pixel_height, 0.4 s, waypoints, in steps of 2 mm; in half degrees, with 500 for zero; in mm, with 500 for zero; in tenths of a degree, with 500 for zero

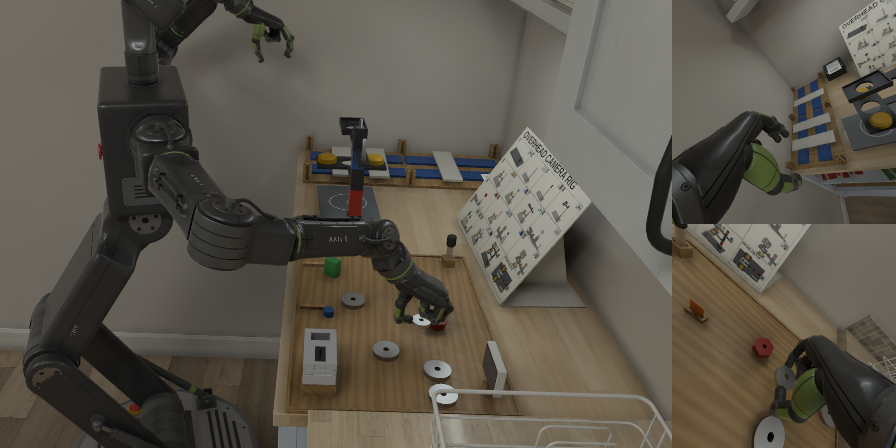R 202 734 1017, 0 100 -1, 100 0 10, 19, tips 17 23 107, 17 69 108, 6 45 63, -10 43 56, -22 42 51. L -145 419 1787, 16 99 7, -92 17 -35, 60, tips 15 -10 124, 24 -84 126, 6 -85 126, -10 -40 66, -21 -39 59. Base. Camera 1667, 3 46 89, 100 -5 0

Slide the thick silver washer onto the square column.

R407246523500494499485t500505498i501492497m500500500r500500500l500500500 L273054624500500500501t500500500i500500500m500499500r500500500l500500499 B500500500
